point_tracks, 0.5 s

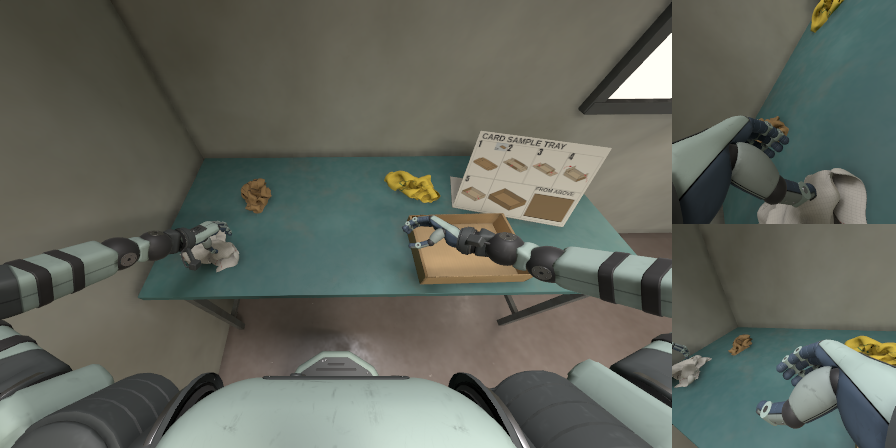R 193 32 592, -86 36 35, -10 -81 57, 40, tips 13 13 104, 18 65 105, 3 66 105, -11 66 102. L -367 57 728, 7 46 89, -42 82 -39, 55, tips 13 -6 105, 17 -73 105, 3 -73 105, -11 -73 102. Base. Head 0 55. Camera 1547, 0 -57 -82
0: (457.1, 218.4, 0.550)
1: (412.2, 245.3, 0.575)
2: (405.5, 225.9, 0.610)
3: (0.013, 0.013, 0.104)
4: (0.018, 0.065, 0.105)
5: (0.003, 0.066, 0.105)
6: (-0.011, 0.066, 0.102)
10: (198.2, 223.7, 0.622)
11: (213.4, 250.8, 0.713)
12: (227.7, 230.9, 0.743)
13: (0.013, -0.006, 0.105)
14: (0.017, -0.073, 0.105)
15: (0.003, -0.073, 0.105)
16: (-0.011, -0.073, 0.102)
base: (0.000, 0.000, 0.000)
head: (0.000, 0.959)

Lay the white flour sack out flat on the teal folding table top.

0: (457.1, 218.3, 0.550)
1: (412.1, 245.2, 0.575)
2: (405.4, 225.8, 0.610)
10: (206.1, 228.8, 0.669)
11: (218.2, 254.8, 0.757)
12: (232.3, 235.3, 0.790)
13: (0.013, -0.004, 0.105)
14: (0.017, -0.074, 0.105)
15: (0.003, -0.075, 0.105)
16: (-0.011, -0.075, 0.102)
